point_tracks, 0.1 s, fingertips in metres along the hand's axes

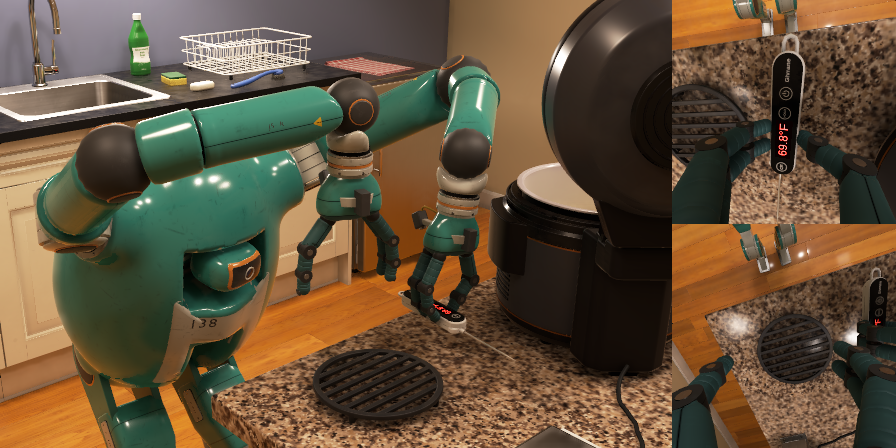R 15 70 1196, -2 93 35, 89 -15 43, 109, tips 0 -65 146, 12 61 147, -12 61 147. L 156 124 1305, -11 96 27, 82 -6 56, 25, tips 0 21 145, 12 -20 146, -12 -21 146. Camera 645, 1 -94 -35
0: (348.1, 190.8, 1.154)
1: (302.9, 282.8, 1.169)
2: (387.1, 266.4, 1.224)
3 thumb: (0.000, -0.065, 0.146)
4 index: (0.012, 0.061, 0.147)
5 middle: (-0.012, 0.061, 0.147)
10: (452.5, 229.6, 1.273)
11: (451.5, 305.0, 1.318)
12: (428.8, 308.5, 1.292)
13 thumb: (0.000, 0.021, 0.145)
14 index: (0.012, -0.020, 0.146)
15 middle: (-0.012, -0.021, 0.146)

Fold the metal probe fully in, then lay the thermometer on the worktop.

0: (377.6, 211.6, 1.124)
1: (333.6, 303.1, 1.147)
2: (415.1, 290.6, 1.186)
3 thumb: (0.000, -0.051, 0.147)
4 index: (0.012, 0.053, 0.149)
5 middle: (-0.012, 0.053, 0.149)
10: (439.3, 221.3, 1.262)
11: (436.5, 297.7, 1.305)
12: (419.4, 299.3, 1.292)
13 thumb: (0.000, -0.010, 0.128)
14 index: (0.012, 0.005, 0.136)
15 middle: (-0.012, 0.005, 0.136)
